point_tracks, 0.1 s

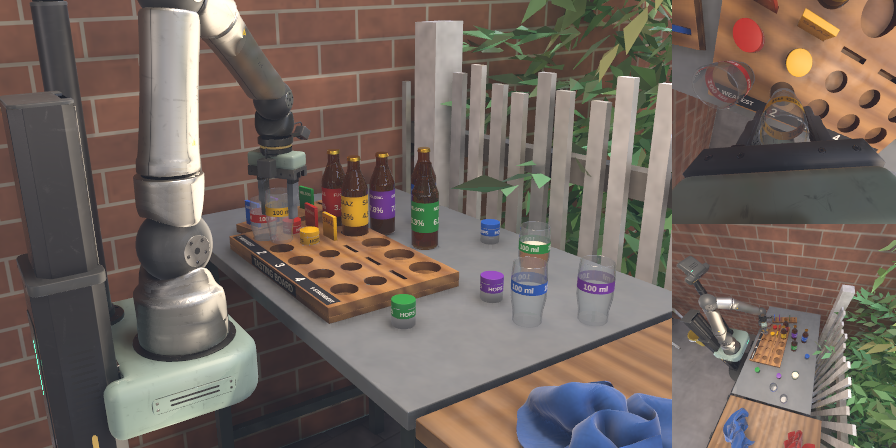R -115 -28 1387, 3 95 31, 87 13 -48, 55. Base. Camera 522, -3 -95 -32
0: (275.1, 151.0, 1.349)
1: (263.4, 207.0, 1.405)
2: (293.9, 211.4, 1.369)
base: (0.000, 0.000, 0.000)

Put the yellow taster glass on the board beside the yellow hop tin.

0: (274.5, 155.4, 1.358)
1: (263.6, 210.9, 1.412)
2: (292.4, 215.3, 1.378)
